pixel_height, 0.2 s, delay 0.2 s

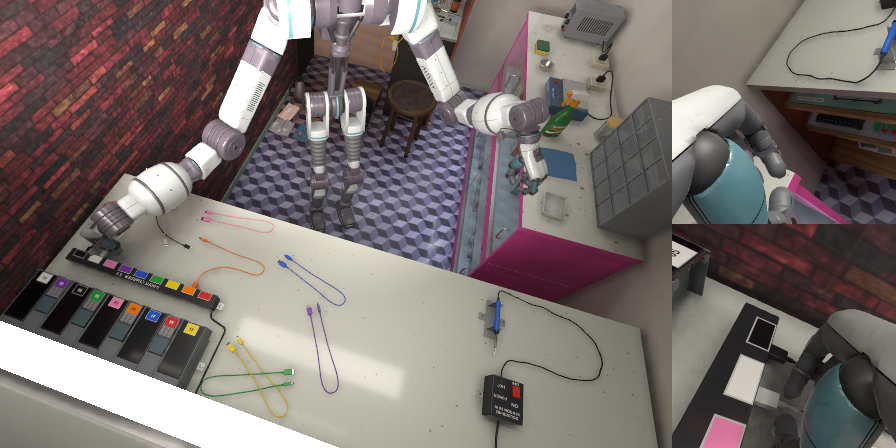R -744 1092 507, -4 99 -10, -91 0 40, 7, tips 24 39 133, 26 79 135, 9 54 92. L 669 902 690, 1 100 0, -54 1 84, 2, tips 24 -42 133, 27 -75 135, 9 -54 93. Base. Camera 1102, 4 86 50, 100 -5 0

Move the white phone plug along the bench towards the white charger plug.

R108247022500500500501t500500500i500500500m500500502 L515186201500500500501t500500500i499500499m500500501 B500500500
